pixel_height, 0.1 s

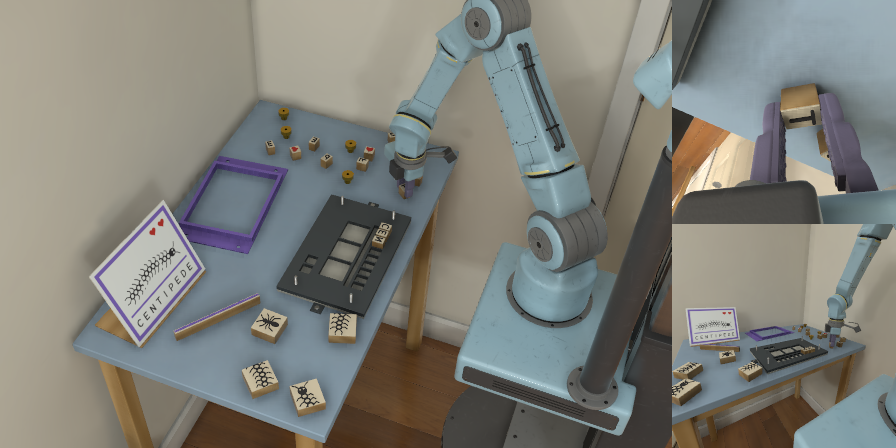R 159 1304 1371, 0 100 0, -45 0 89, 23. Base. Camera 1331, 0 72 70, 100 0 0

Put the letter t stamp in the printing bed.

R407189028500500500477
